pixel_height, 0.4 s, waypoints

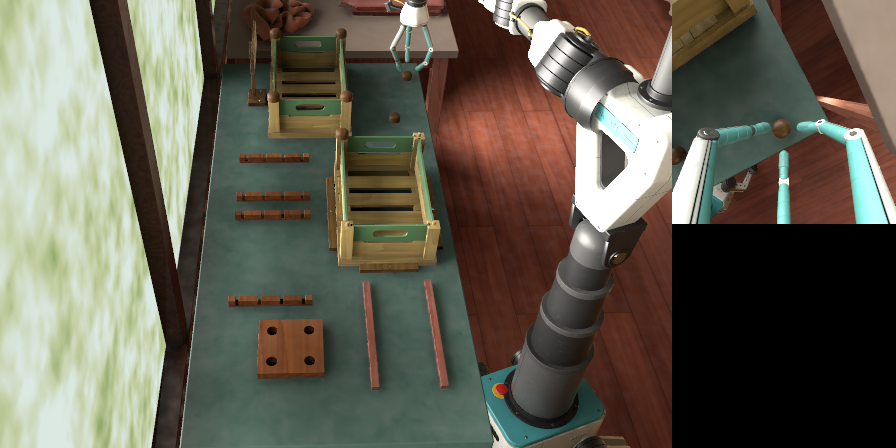R 248 1283 1966, -1 100 -1, 85 2 53, 46, tips 0 -30 199, 26 14 199, -25 14 199. Base. Camera 1328, 2 71 71, 100 -2 0

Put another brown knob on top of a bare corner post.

R406073014501499498500t500500500i500500500m500500500 B500500500
